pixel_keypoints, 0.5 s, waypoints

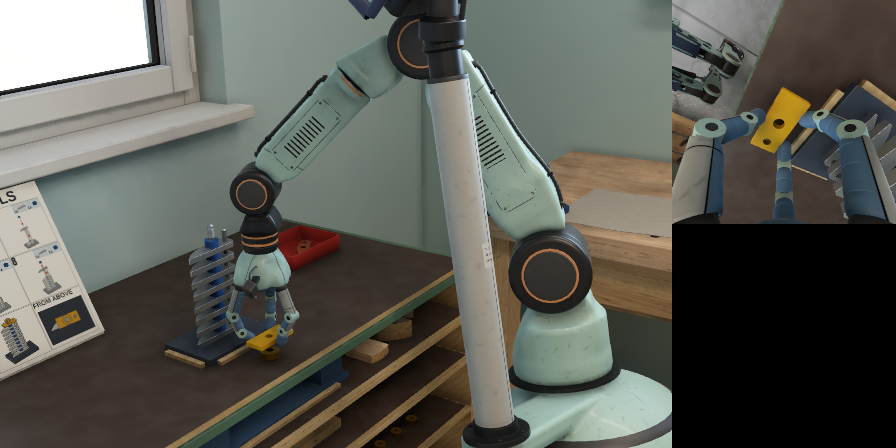R -116 181 1501, 4 95 32, -80 -16 58, 41, tips 0 -32 147, 23 14 145, -23 14 146. Base. Camera 707, -4 -95 -32

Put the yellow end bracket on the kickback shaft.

R409479491425586495404578488t500508498i495496498m505496498 B500500500
